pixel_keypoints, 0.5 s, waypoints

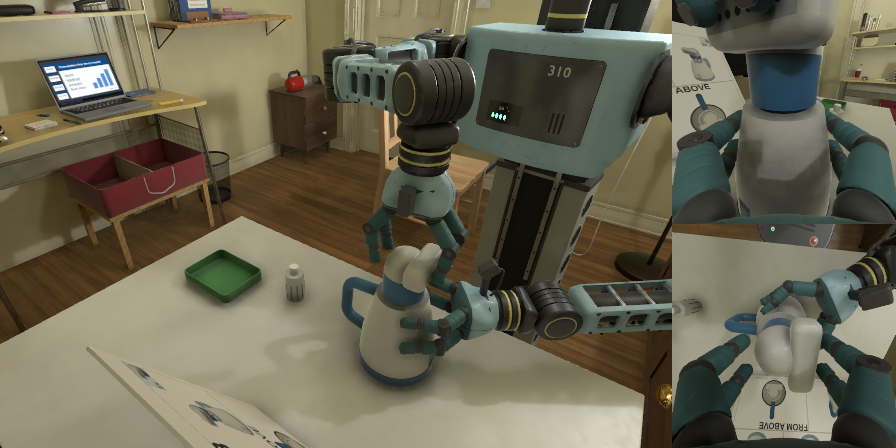R 103 46 542, 0 85 52, 86 27 -44, 71, tips 19 -43 131, 19 44 131, -19 45 131, -19 -44 131. L 102 130 597, -100 0 0, 0 -52 86, 69, tips 19 42 131, 19 -44 131, -19 -56 131, -19 56 131. Base. Camera 522, 1 -85 -52

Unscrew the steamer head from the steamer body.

R583445517547548511601575519t500509500i500499500m500495500r500509500 L646627501563602490571655511t500474496i500541491m500542498r500461499 B500500500
